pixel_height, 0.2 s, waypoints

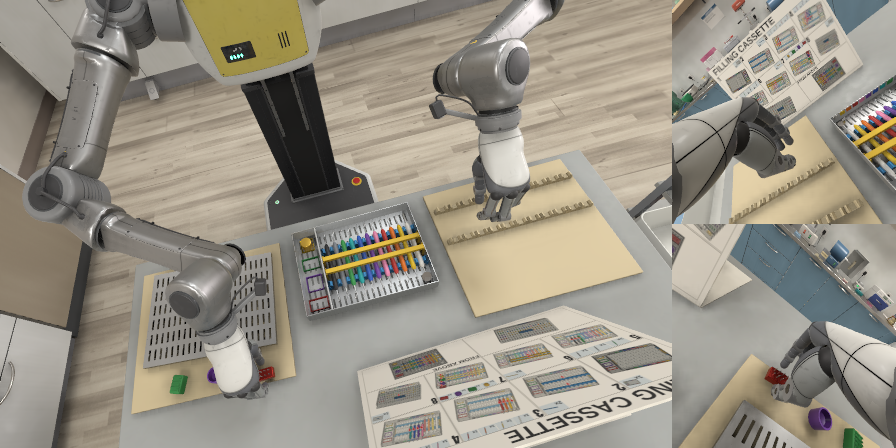R -244 686 68, 0 100 0, 25 0 -97, 17, tips 15 27 134, 16 74 136, 7 47 80, -11 43 71. L 191 570 336, -1 100 -1, -20 1 98, 15, tips 16 -35 135, 26 -66 136, 7 -67 136, -11 -44 71. Base. Camera 721, -13 87 48, 99 15 0

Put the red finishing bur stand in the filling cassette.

R262373027500500500496t501504500i500495500m500500500r500500500 L483204152500500500501t500501499r500500500 B500500500
